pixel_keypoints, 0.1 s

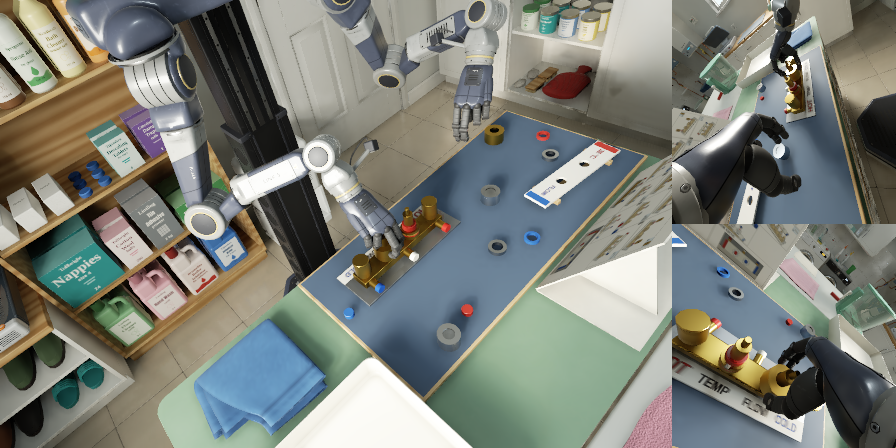R 103 40 911, 22 66 71, 64 45 -62, 49, tips 23 15 124, 25 78 125, 5 80 126, -10 43 56, -22 41 51. L 306 -229 989, 22 66 71, 41 -73 55, 59, tips 15 -10 124, 24 -84 125, 6 -84 126, -10 -41 66, -21 -39 59. Base. Camera 780, -22 -66 -71

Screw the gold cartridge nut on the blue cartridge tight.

R538463491533510494559535490t493497501i499503500m501502499r500498505l500498505 L639280536647335526629361541t500500500i500500500m500500500r500500500l500500501 B500500500
